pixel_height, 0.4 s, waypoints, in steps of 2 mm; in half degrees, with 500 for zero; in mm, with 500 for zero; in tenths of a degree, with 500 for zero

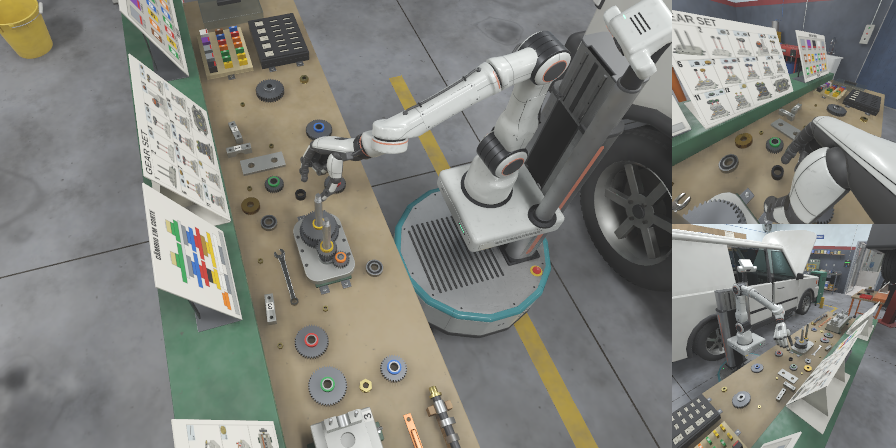R -52 1153 834, -36 88 -31, -64 1 77, 40, tips 22 22 177, 22 105 178, 9 62 106, -14 57 94, -31 55 85. Base. Camera 2060, 1 85 52, 100 -1 0

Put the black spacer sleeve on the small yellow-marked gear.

R313184451501500500486t500509500i500491500m500500499r500501499l501500500 B500500500
